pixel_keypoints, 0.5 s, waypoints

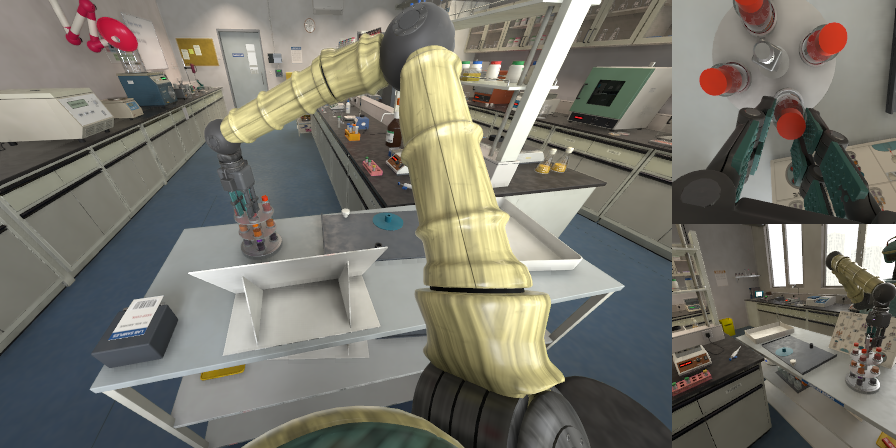R -290 -50 734, 2 77 64, 96 17 -24, 28. Base. Head -37 36. Camera 607, 0 -81 -59

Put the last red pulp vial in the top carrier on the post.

R401431509408479505417481511 B500500500
